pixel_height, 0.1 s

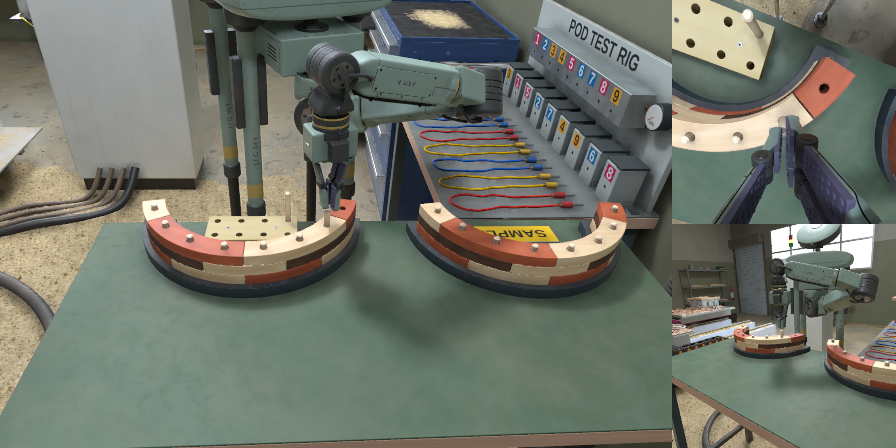R 4 509 805, 0 100 0, 92 0 39, 4. Base. Camera 636, 2 58 82, 100 -4 0

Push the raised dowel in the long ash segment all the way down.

R327198127500500500496 B500500500
